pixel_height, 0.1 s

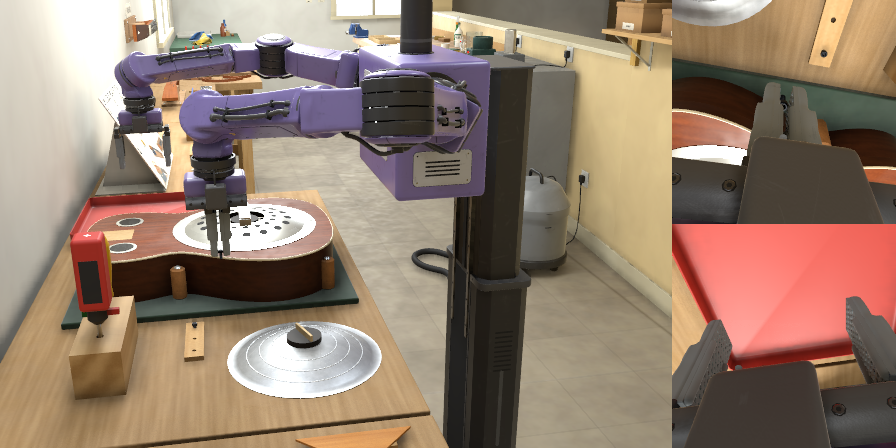R -459 412 1677, 0 100 0, -99 0 -17, 94. L -196 416 1107, 0 100 1, -99 0 -17, 8. Base. Camera 552, -1 32 95, 100 2 0

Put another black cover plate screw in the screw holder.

R144161140 L200277100499500500492 B500500500
